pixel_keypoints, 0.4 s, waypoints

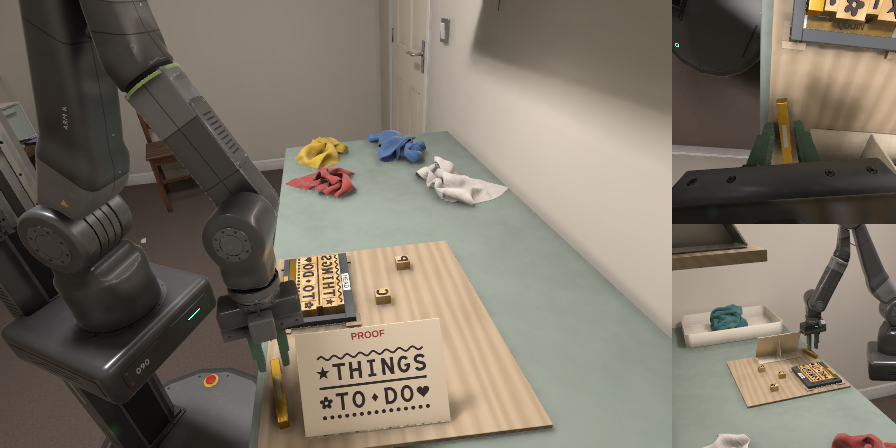R -96 206 558, 10 88 46, 97 -20 17, 25. Base. Camera 519, -9 -84 -53

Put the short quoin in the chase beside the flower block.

R421611504422708503451697503
